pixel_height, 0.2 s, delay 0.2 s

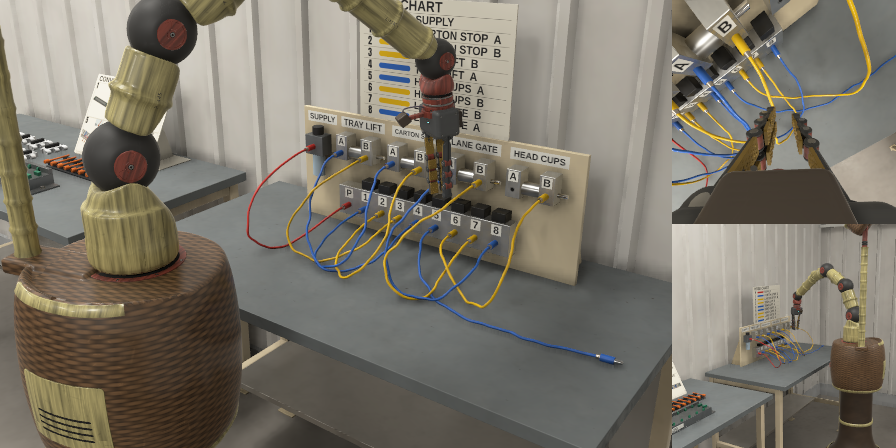R 220 559 1554, 9 100 4, 33 1 -94, 25. Base. Camera 805, -1 38 92, 100 2 0

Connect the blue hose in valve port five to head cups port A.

R482201239500525500500
